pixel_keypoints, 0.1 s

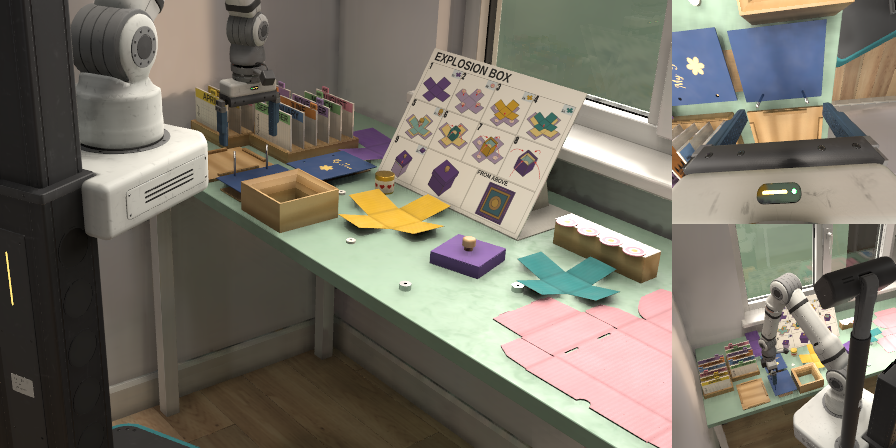R -183 -187 2011, -3 91 41, -80 22 -55, 110. Base. Camera 713, 3 -92 -40

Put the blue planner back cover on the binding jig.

R413289502436364500389379503 B500500500
